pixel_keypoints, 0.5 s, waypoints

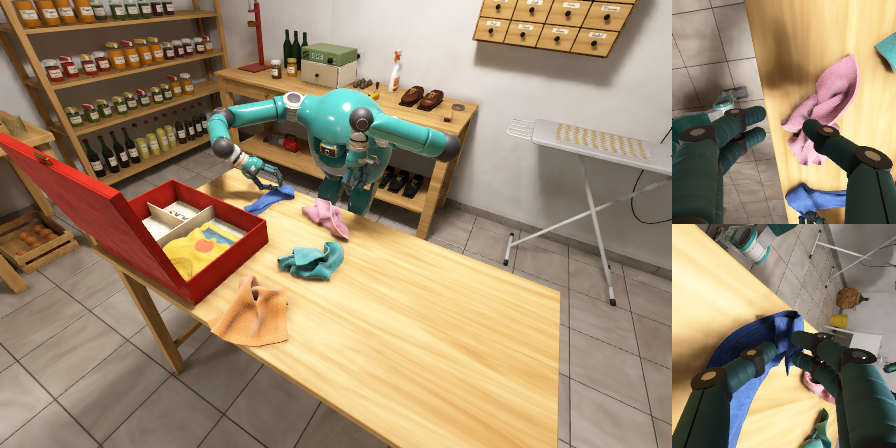R -231 -153 1230, 72 49 50, 69 -60 -40, 14, tips 0 -16 146, 12 15 146, -12 15 146. L 62 -124 1070, -5 77 64, -65 46 -61, 35, tips 0 27 145, 12 -25 147, -12 -26 147. Base. Camera 714, 5 -78 -63

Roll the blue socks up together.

R414411494436444499443433496t500500500i500500500m500500500 L520396500513448503521441497t500500500i500500500m500500500 B501500500
